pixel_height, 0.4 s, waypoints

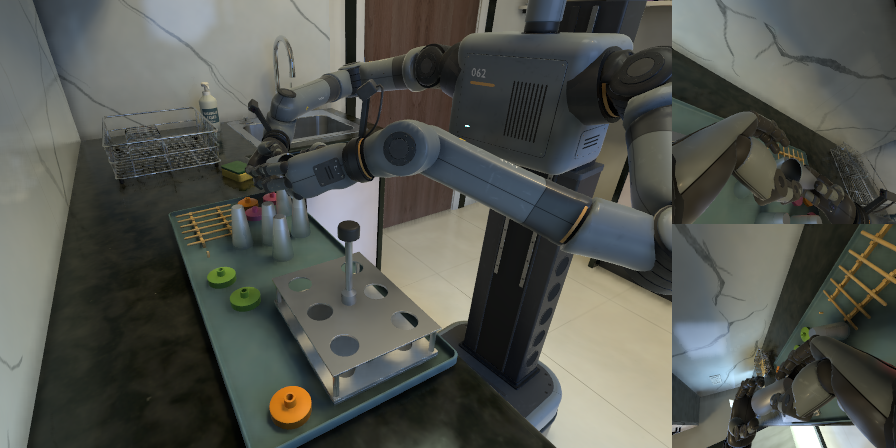R -129 249 707, 44 -27 -86, -56 66 -49, 19, tips 17 28 124, 25 62 125, 6 64 124, -14 43 56. L -85 219 619, -46 25 85, 82 -26 51, 53, tips 17 -12 124, 27 -81 125, 6 -81 124, -13 -40 67. Base. Camera 428, -1 48 88, 100 2 0

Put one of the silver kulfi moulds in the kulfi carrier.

R271162179500500500485t500511497i500496499m500493498r500500500 L285163199499500499485t500492500i500509500m500509500r500500500
